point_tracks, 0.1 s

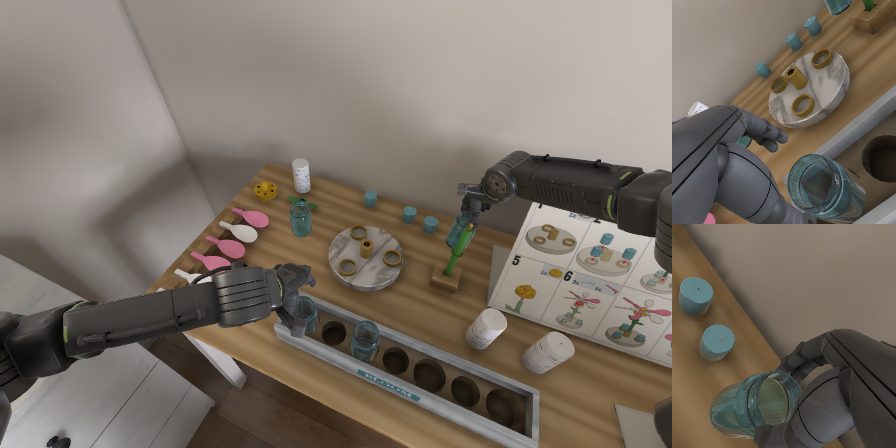R 328 -12 771, -3 80 60, 16 -59 79, 42, tips 12 12 105, 20 67 106, 6 67 105, -8 34 50, -18 33 45. L -71 146 595, 1 65 76, -41 69 -59, 76, tips 13 5 105, 20 -84 106, 6 -83 106, -9 -34 55, -18 -33 49. Base. Head -6 49. Camera 675, 0 -65 -76
0: (482.9, 174.8, 0.698)
1: (469.9, 225.5, 0.746)
2: (465.4, 210.9, 0.795)
3: (0.012, 0.012, 0.105)
4: (0.020, 0.067, 0.106)
5: (0.006, 0.067, 0.105)
6: (-0.008, 0.034, 0.050)
7: (-0.018, 0.033, 0.045)
10: (290.6, 264.6, 0.504)
11: (285.0, 321.5, 0.566)
12: (309.3, 279.1, 0.624)
13: (0.013, 0.005, 0.105)
14: (0.020, -0.084, 0.106)
15: (0.006, -0.083, 0.106)
16: (-0.009, -0.034, 0.055)
17: (-0.018, -0.033, 0.049)
base: (0.000, 0.000, 0.000)
head: (-0.100, 0.854)

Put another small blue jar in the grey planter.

0: (487.7, 157.0, 0.657)
1: (472.9, 209.6, 0.713)
2: (468.9, 198.4, 0.750)
3: (0.014, 0.034, 0.100)
4: (0.019, 0.055, 0.104)
5: (0.005, 0.056, 0.102)
6: (-0.008, 0.034, 0.048)
7: (-0.018, 0.034, 0.044)
10: (256.4, 245.7, 0.487)
11: (254.2, 306.5, 0.549)
12: (282.4, 264.4, 0.607)
13: (0.013, 0.006, 0.105)
15: (0.006, -0.084, 0.106)
head: (-0.098, 0.854)
